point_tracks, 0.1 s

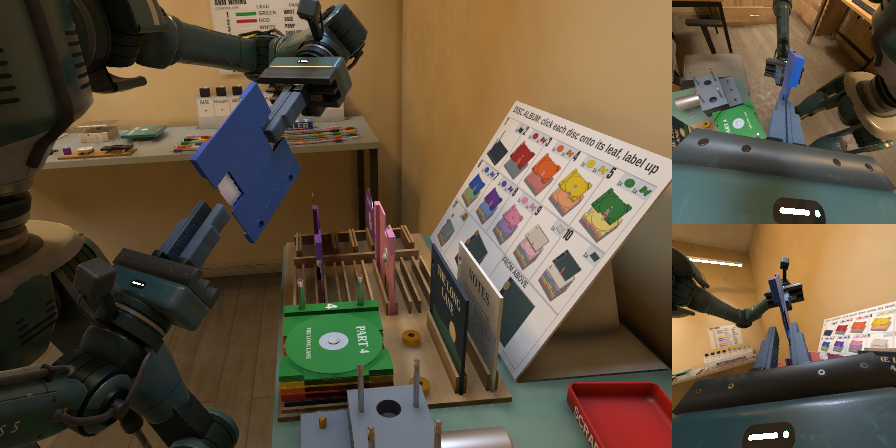R -140 -9 548, 41 -77 48, 86 16 -49, 16. L -80 -117 617, -42 77 -48, -86 -16 49, 0. Base. Camera 421, -5 -92 -39
0: (143.5, 307.3, 0.490)
1: (196.9, 212.4, 0.557)
2: (221.0, 217.3, 0.539)
10: (313.0, 69.7, 0.675)
11: (264.1, 128.9, 0.622)
12: (277.0, 129.9, 0.612)
base: (0.000, 0.000, 0.000)

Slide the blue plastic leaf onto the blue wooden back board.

0: (157.7, 288.1, 0.500)
1: (208.0, 197.2, 0.568)
2: (232.0, 201.1, 0.550)
10: (313.0, 69.6, 0.675)
11: (264.2, 128.7, 0.622)
12: (277.0, 129.8, 0.612)
